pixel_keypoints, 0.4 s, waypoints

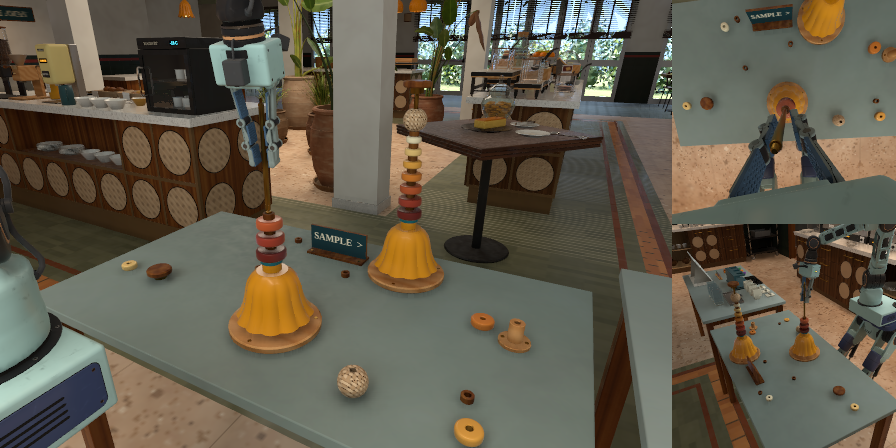R -126 -123 740, 6 84 53, 95 11 -29, 24. Base. Camera 524, 0 -93 -38

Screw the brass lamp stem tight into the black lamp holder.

R426292516416399486440396525 B500500500
